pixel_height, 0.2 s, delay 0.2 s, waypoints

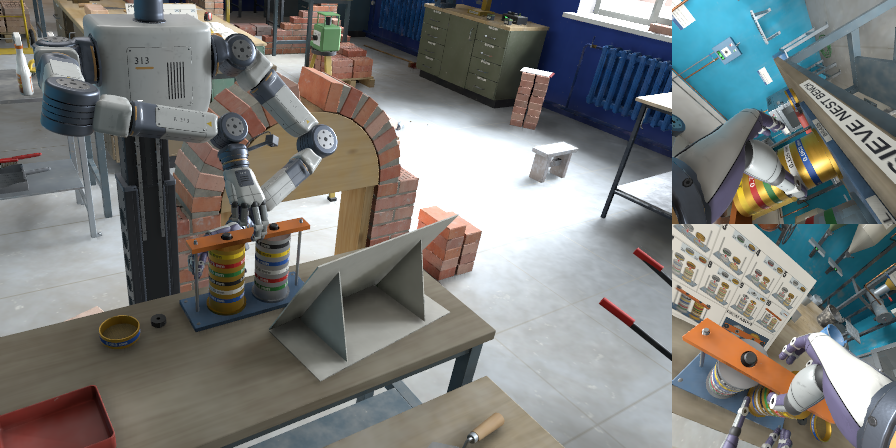R -131 647 1109, 0 100 0, 51 0 -86, 56, tips 15 11 124, 23 82 125, 7 82 125, -10 41 66, -21 39 60. L -207 784 1122, 27 21 -94, 96 0 28, 96, tips 15 10 124, 20 -99 126, 4 -104 125, -12 -104 122, -28 -102 103. Base. Camera 856, 5 49 87, 100 -10 0

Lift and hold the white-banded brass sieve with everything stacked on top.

R250233194500500500488t500506500i500494500m500494500r500500500l500500499 L223278072501499501501t501500500i500496498m500501500r500500500l500500500 B500500500
